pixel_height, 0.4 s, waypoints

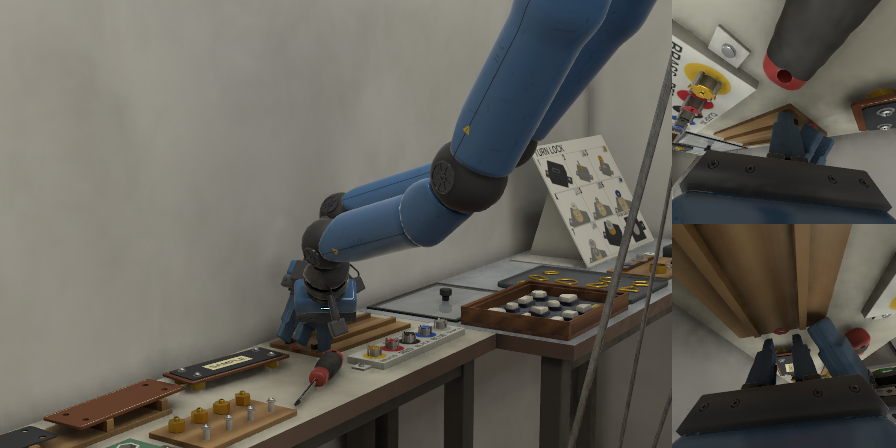R -72 472 1777, -36 82 -45, 79 0 -62, 25. L -22 478 1763, -3 82 57, -100 -1 -4, 0. Base. Camera 504, 0 16 99, 100 1 0

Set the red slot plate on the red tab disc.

R292340021500500500500 L324345016499500499501 B499500500
